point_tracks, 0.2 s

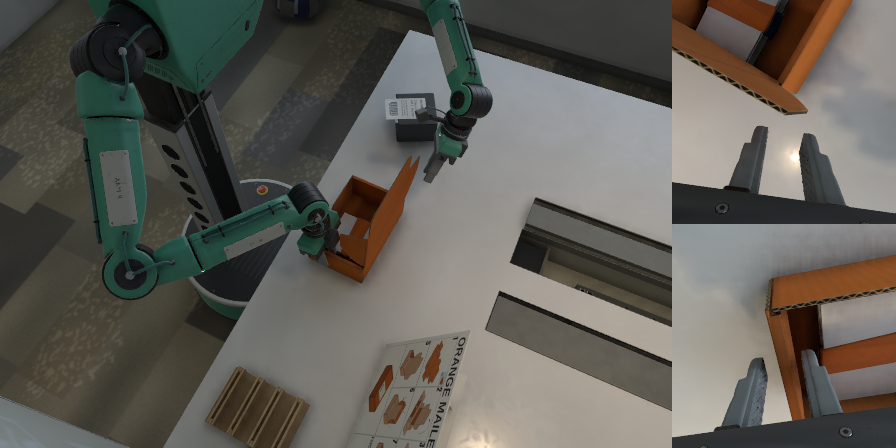R -20 75 1291, 19 57 80, 48 -76 43, 30. L 229 -124 1315, -34 71 62, 12 -62 78, 28. Base. Camera 1218, -3 -51 -86
0: (315.9, 226.2, 1.195)
1: (321.5, 262.4, 1.280)
2: (331.7, 246.1, 1.302)
10: (451.3, 132.8, 1.241)
11: (428.0, 167.3, 1.334)
12: (428.3, 177.9, 1.297)
base: (0.000, 0.000, 0.000)

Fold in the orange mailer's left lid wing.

0: (317.2, 228.6, 1.201)
1: (322.8, 264.5, 1.287)
2: (332.9, 248.2, 1.308)
10: (447.2, 139.1, 1.244)
11: (423.9, 173.8, 1.335)
12: (424.2, 184.1, 1.297)
